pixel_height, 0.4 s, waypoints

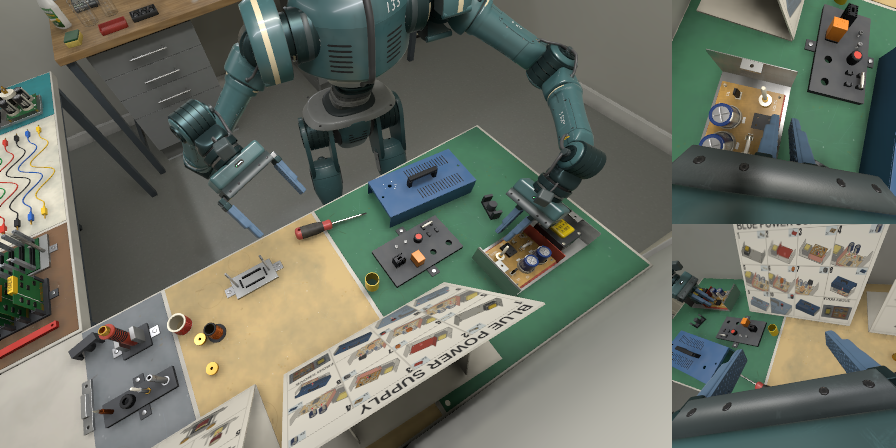R -155 490 337, 61 64 -47, -60 -1 -80, 110. L 336 688 373, -47 83 -29, -51 1 86, 15. Base. Camera 747, -8 85 52, 100 9 0

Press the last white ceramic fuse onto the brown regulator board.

R278208257 L436218056500502500500 B500500500
